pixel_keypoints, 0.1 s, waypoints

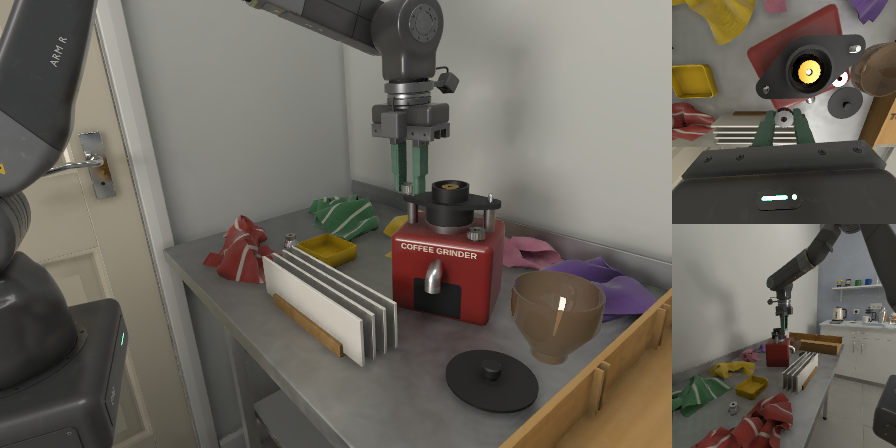R 115 -62 653, 7 94 35, 66 22 -72, 25. Base. Camera 396, -7 -93 -35

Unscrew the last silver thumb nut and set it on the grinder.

R571378531564486524581493533 B499500500
